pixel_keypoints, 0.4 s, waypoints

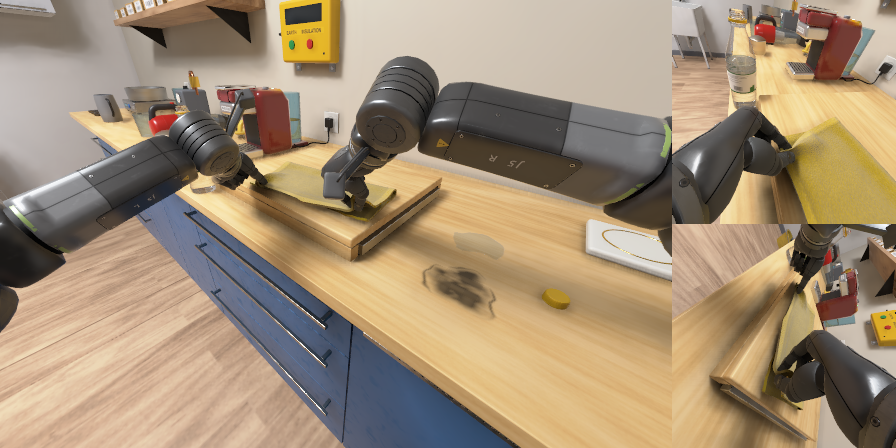R 34 -37 465, 30 57 77, -75 -36 55, 0, tips 16 39 123, 16 55 124, 6 44 67, -10 40 60, -21 39 54. L -180 -105 591, 44 32 84, 77 35 -53, 0, tips 16 -37 125, 16 -53 126, 6 -45 63, -10 -43 56, -22 -42 51. Head -4 16. Camera 296, 2 -85 -53

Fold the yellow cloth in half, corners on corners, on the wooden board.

R508404490530481492521476492t500502500i500497499m500501498r500502498l500502499 L380389500t506455473i510545469m500501501r500500500l501500500 E497502
